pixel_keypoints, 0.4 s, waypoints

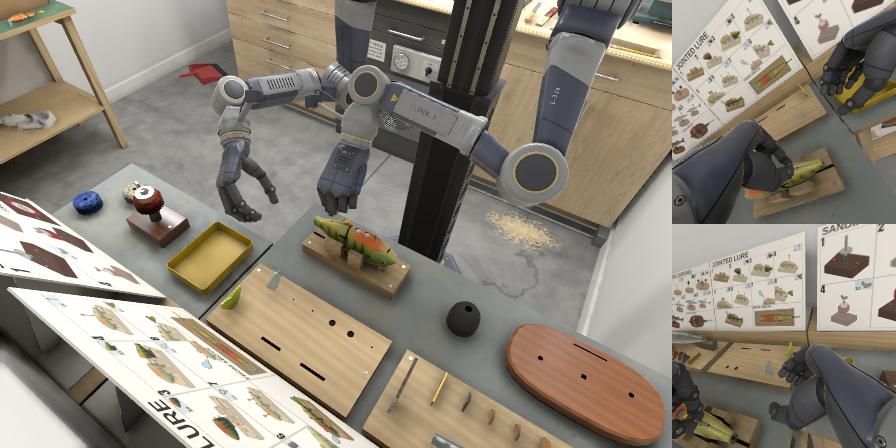R -143 -35 806, 61 76 24, -55 62 -56, 38, tips 15 20 124, 21 73 125, 4 73 125, -13 74 121, -28 76 110. L -5 -28 802, -2 66 75, 43 -67 60, 0, tips 15 -40 124, 17 -50 125, 6 -45 65, -10 -41 58, -21 -41 53. Base. Camera 1569, 2 -66 -75

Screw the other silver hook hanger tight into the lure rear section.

R386401500437459502416488498t500500500m500500500r500499500l500500500 L496414509t501494498i501507498m500500500r500500500l501501501 B500500500
